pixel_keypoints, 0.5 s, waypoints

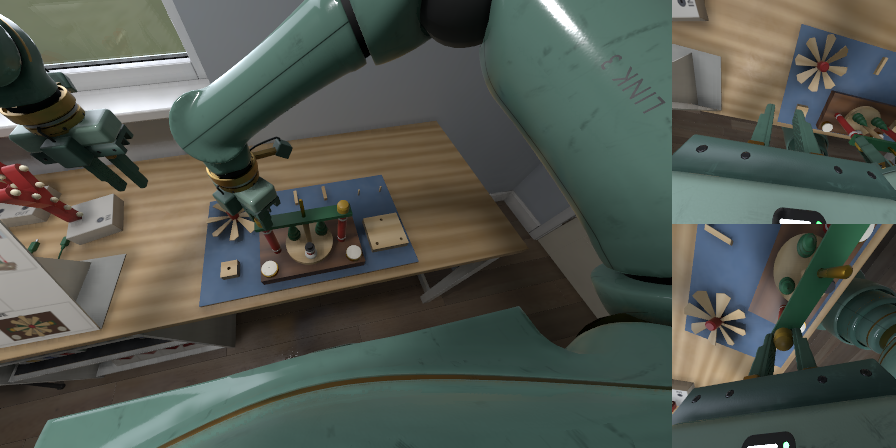R -152 -9 453, 0 53 85, 80 51 -32, 25. L -377 -77 409, 0 52 85, 98 -18 11, 26. Base. Camera 568, 0 -52 -85

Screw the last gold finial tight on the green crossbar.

R402430502414481507434502497 L225346501 B500500500
